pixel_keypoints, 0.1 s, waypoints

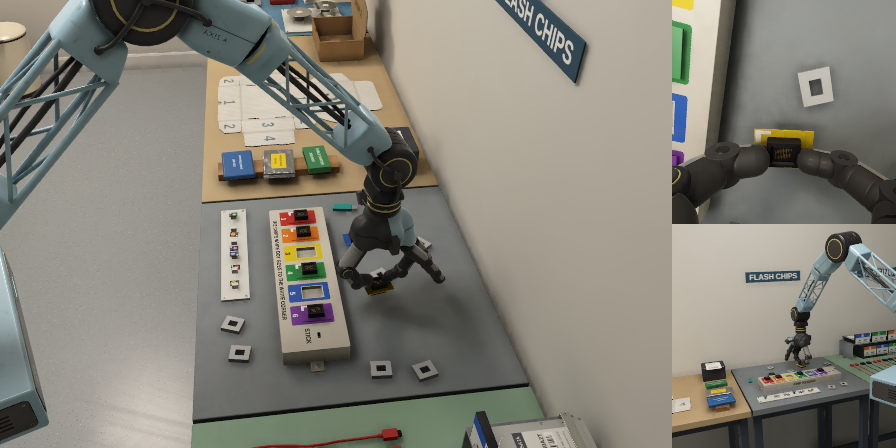R 81 109 1225, -1 78 63, 95 -19 26, 22, tips 0 -24 158, 30 115 165, 0 21 160, -30 114 166. Camera 899, 1 -78 -62

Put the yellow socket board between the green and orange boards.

R522480507514557508526552505t500503499i500492505m500496499r500494504
